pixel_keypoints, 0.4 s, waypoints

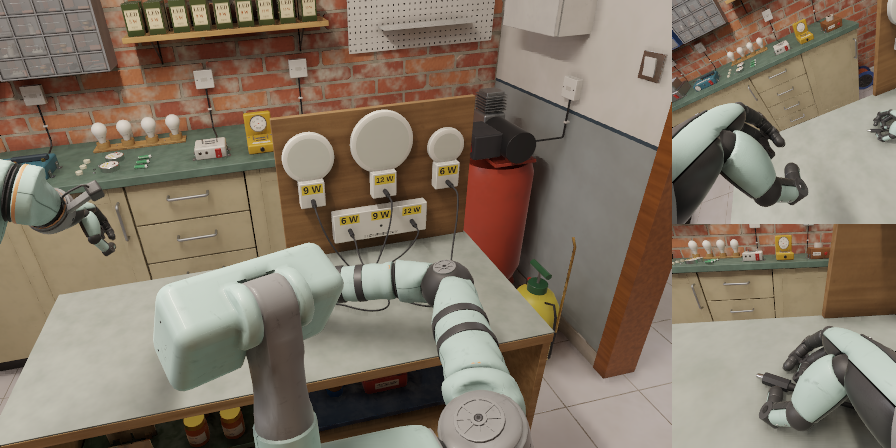R -179 167 1095, -66 56 50, 22 -50 84, 13, tips 15 22 90, 15 57 91, 5 36 63. L -366 35 783, 40 71 58, 39 44 -81, 13, tips 14 -22 90, 14 -57 91, 5 -36 62. Base. Camera 677, -6 -87 -50

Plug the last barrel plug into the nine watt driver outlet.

R454566501421612503425600498t500505501i500496501m500500500 L226449501280538498279522503t500500500i500499500m500500500 B500501500
